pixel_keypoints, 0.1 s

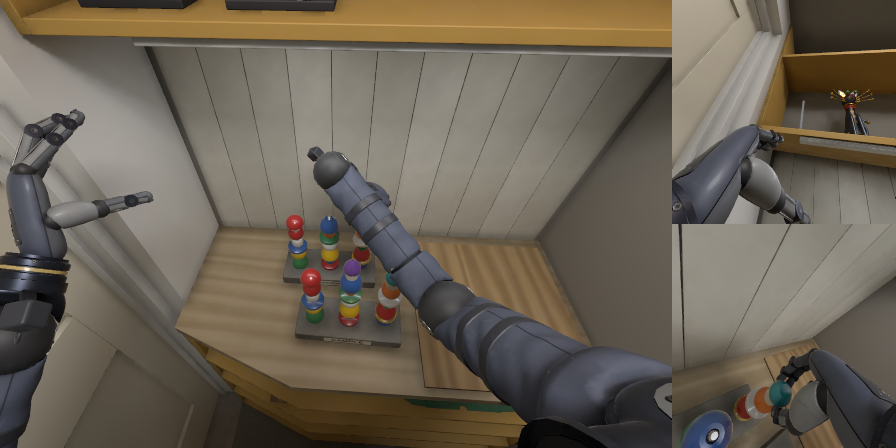R 73 -16 755, 0 68 73, 84 -39 37, 30, tips 13 24 124, 23 70 125, 6 69 125, -10 43 56, -22 42 51. L -293 -81 394, 49 -62 62, 48 78 40, 96, tips 15 12 123, 21 -106 124, 4 -106 125, -13 -107 122, -28 -104 102. Camera 788, 0 -68 -73

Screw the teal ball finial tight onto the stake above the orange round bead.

R531432502522493505533484498t502507499i500497500m500498499r500499500l501499501 L169487503
